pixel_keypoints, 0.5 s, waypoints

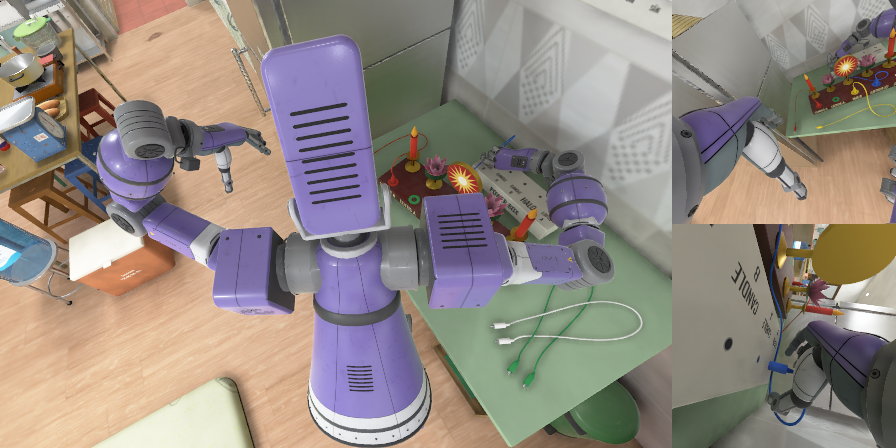R 513 -223 1017, 6 -50 86, -99 7 10, 44, tips 15 7 121, 15 88 121, 7 44 74, -10 40 66. L -191 -120 688, 17 49 85, -58 75 -32, 96, tips 15 12 123, 21 -106 124, 4 -106 125, -13 -107 122. Base. Camera 924, -17 -49 -85

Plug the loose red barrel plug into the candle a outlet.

R681382430680399448654395456t500500500i500500500m500500500r500500499 L384353500 B500500500
